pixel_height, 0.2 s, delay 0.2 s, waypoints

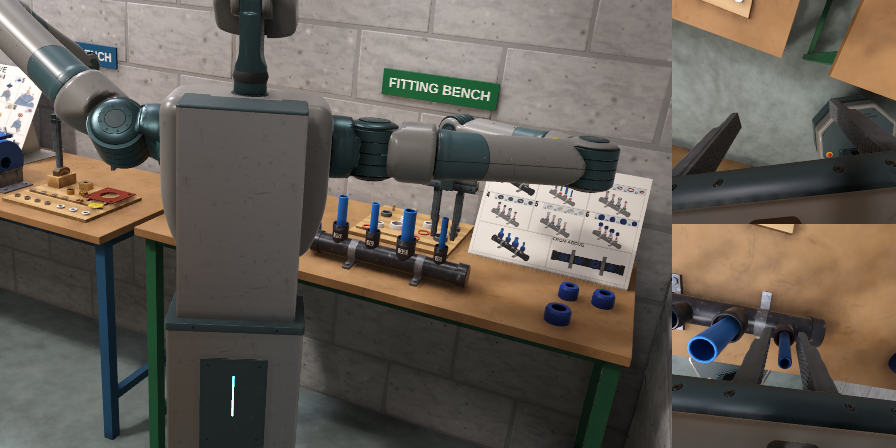R 312 588 1559, 0 100 0, 93 0 -37, 37. L -620 538 1746, 0 100 0, 100 0 6, 128. Base. Camera 717, 3 35 94, 100 -8 0

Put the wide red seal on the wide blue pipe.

R438214141500499500517 L086163178 B500500500
